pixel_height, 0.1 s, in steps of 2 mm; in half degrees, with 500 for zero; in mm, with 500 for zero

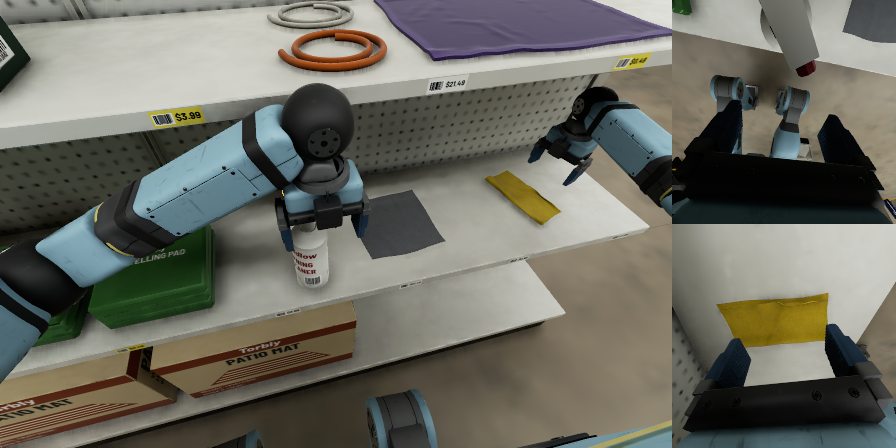R 564 512 632, 2 100 2, 51 1 -86, 93. L -18 348 288, 0 100 0, 97 0 24, 94. Camera 1218, 0 76 65, 100 0 0

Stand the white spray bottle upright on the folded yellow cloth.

R549168353503497499500 L318231435
